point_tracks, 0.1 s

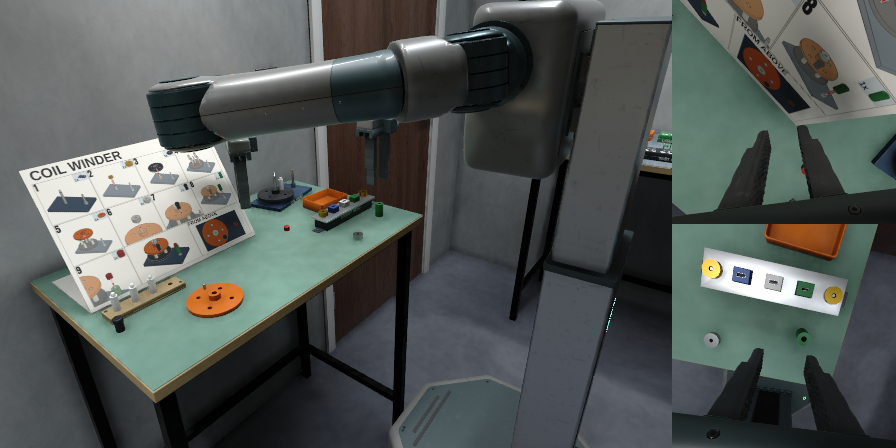R 109 -123 1167, 3 90 43, 59 -36 72, 48. L -224 -57 1089, 3 90 43, -30 -40 87, 32. Base. Camera 514, -3 -90 -43
0: (377.2, 130.4, 1.116)
1: (369.7, 179.7, 1.142)
2: (383.3, 172.3, 1.191)
10: (237.2, 152.0, 1.037)
11: (242.2, 195.8, 1.112)
12: (244.7, 203.5, 1.066)
base: (0.000, 0.000, 0.000)

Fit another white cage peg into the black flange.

0: (377.2, 130.4, 1.116)
1: (369.7, 179.7, 1.142)
2: (383.4, 172.3, 1.192)
10: (218.8, 163.9, 0.982)
11: (225.6, 209.3, 1.056)
12: (226.7, 218.1, 1.010)
